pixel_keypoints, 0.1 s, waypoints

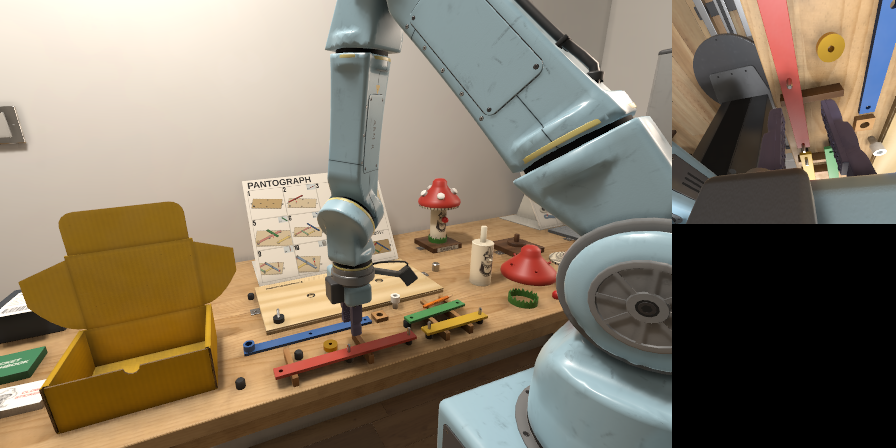R 32 172 553, 5 95 29, -34 -26 91, 32. Base. Camera 403, -5 -96 -29

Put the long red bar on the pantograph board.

R517559497526670496514644497 B500500500
